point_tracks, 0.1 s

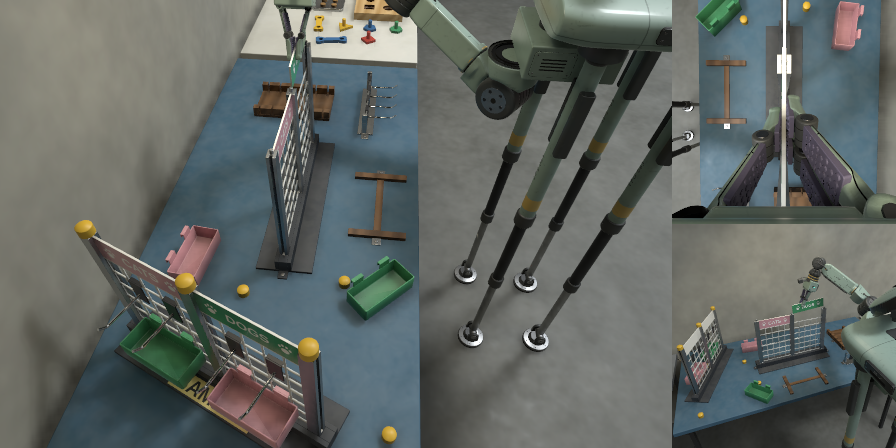R -93 -389 1051, -4 90 43, -99 -8 7, 3. Base. Camera 931, 0 -66 -75
0: (294.2, -8.3, 0.999)
1: (299.1, 51.2, 1.050)
2: (289.0, 50.7, 1.051)
base: (0.000, 0.000, 0.000)

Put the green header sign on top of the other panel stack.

0: (294.3, -4.9, 1.002)
1: (298.5, 54.2, 1.054)
2: (289.8, 53.7, 1.055)
